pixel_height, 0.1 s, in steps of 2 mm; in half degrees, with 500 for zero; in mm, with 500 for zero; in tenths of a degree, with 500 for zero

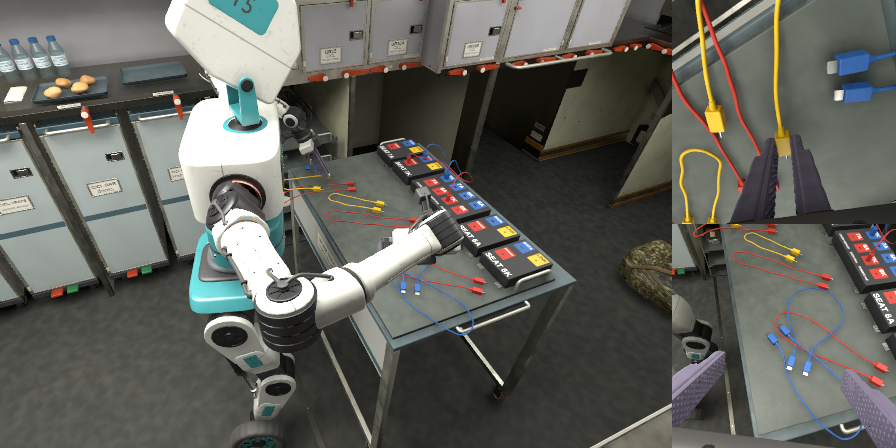R 181 660 691, -2 78 63, 100 0 3, 128. L -32 879 1357, 44 90 0, -1 0 100, 15. Base. Camera 1728, 1 64 77, 100 -1 0

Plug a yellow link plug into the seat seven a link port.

R410250534 L332161445500500500485 B500500500
